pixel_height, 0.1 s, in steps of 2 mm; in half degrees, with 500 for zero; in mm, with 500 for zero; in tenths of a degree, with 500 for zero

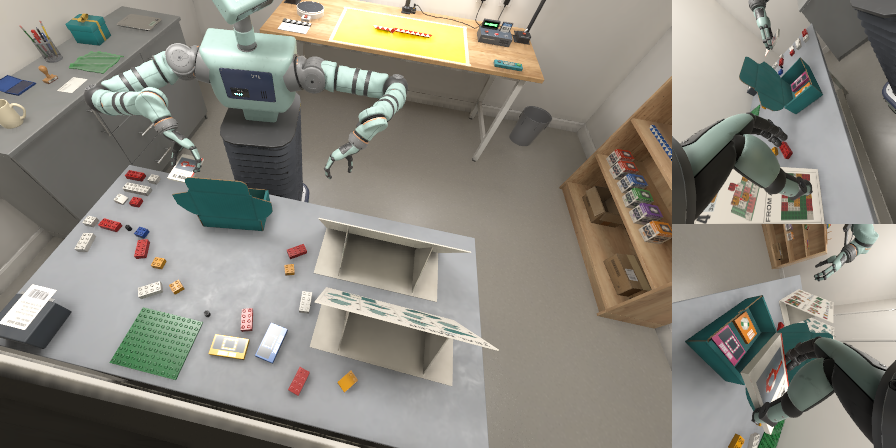R -438 735 717, -12 85 -52, 98 1 -22, 67, tips 14 -2 105, 17 80 105, 4 76 105. L 64 733 724, 5 99 -13, 93 0 36, 60, tips 13 -3 105, 17 -76 105, 4 -76 105. Base. Camera 1741, 6 82 57, 100 -7 0

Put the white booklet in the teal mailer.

R201170497500493499485t500513501i500488501m499499500 L338171504500500500499t500500500m500500500 B500500500
